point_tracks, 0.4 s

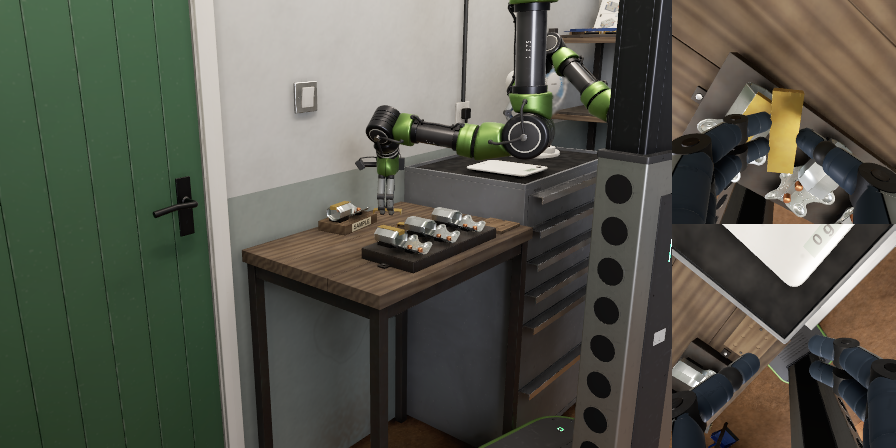R 564 -292 1940, 2 96 28, 100 -3 3, 39, tips 0 -29 145, 12 28 146, -12 28 146. L 137 -45 1704, 1 96 28, 22 -27 94, 19, tips 0 18 145, 12 -18 147, -12 -18 147. Base. Camera 558, -2 -96 -28
0: (525.5, 85.0, 1.907)
1: (513.4, 126.1, 1.939)
2: (532.9, 125.5, 1.941)
3: (0.000, -0.029, 0.145)
4: (0.012, 0.028, 0.146)
5: (-0.012, 0.028, 0.146)
10: (387.2, 161.1, 1.671)
11: (387.9, 204.2, 1.722)
12: (385.7, 207.9, 1.685)
13: (0.000, 0.018, 0.145)
14: (0.012, -0.018, 0.147)
15: (-0.012, -0.018, 0.147)
base: (0.000, 0.000, 0.000)

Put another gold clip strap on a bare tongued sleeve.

0: (525.6, 85.0, 1.907)
1: (513.4, 126.1, 1.939)
2: (532.9, 125.5, 1.941)
4: (0.012, 0.027, 0.147)
5: (-0.012, 0.027, 0.146)
10: (416.1, 159.2, 1.713)
11: (418.0, 202.2, 1.755)
12: (413.1, 204.0, 1.738)
13: (0.000, 0.013, 0.144)
14: (0.012, -0.015, 0.146)
15: (-0.012, -0.015, 0.146)
